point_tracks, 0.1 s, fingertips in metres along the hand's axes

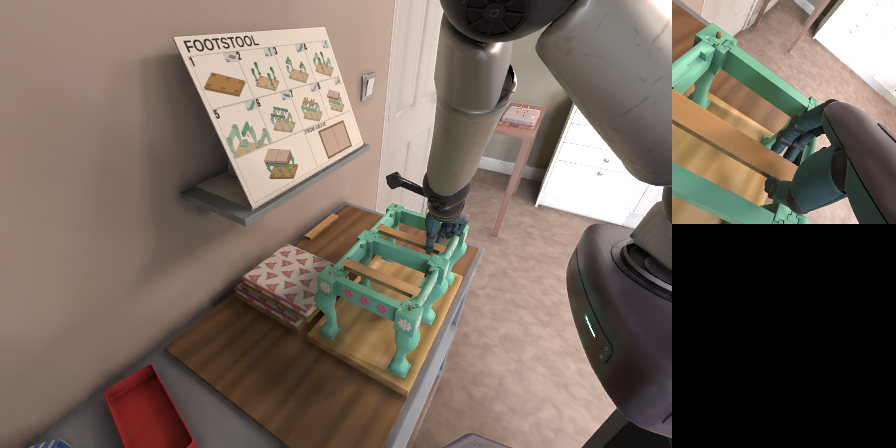R 220 44 757, -5 81 58, 53 -47 71, 22, tips 15 27 125, 24 64 126, 6 64 125, -10 43 56, -22 42 51. Base. Camera 659, 1 -84 -55
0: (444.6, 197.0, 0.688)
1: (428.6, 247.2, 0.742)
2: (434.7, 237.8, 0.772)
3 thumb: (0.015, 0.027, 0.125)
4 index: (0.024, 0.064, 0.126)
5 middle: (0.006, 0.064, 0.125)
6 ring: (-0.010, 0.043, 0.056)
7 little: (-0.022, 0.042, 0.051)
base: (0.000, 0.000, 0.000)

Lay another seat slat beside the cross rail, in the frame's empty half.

0: (444.3, 197.4, 0.687)
1: (428.1, 248.0, 0.740)
2: (434.8, 237.8, 0.773)
3 thumb: (0.015, 0.024, 0.125)
4 index: (0.024, 0.067, 0.126)
5 middle: (0.006, 0.067, 0.125)
7 little: (-0.021, 0.041, 0.051)
